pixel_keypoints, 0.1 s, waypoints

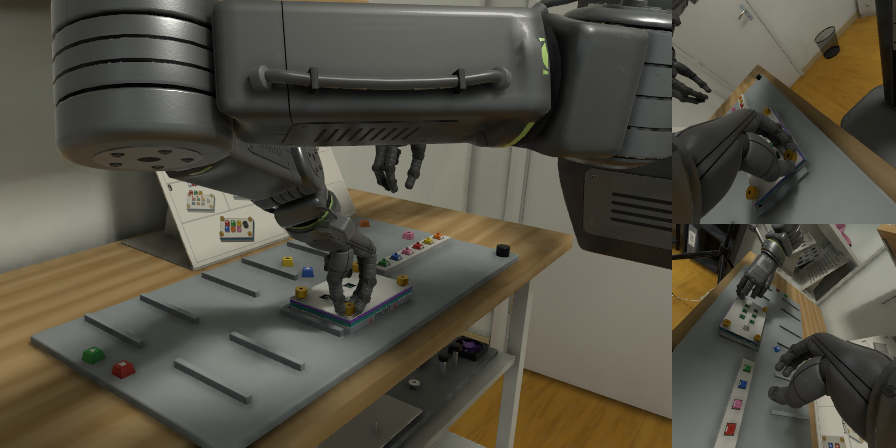R 99 -63 955, -3 95 30, -85 13 -51, 21, tips 12 22 105, 20 56 105, 5 56 105, -8 34 56, -18 33 50. L 16 95 745, -3 95 30, -68 20 -71, 7, tips 9 -28 104, 22 -46 105, 8 -49 105, -8 -34 55, -18 -33 49. Base. Camera 361, 3 -95 -30

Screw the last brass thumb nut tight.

R568321499572436498553439501t499498500i501501499m501500500l501499500 L515473500503623498521611502t498504500i504498500m500495500r500500500l500500499 B501501499
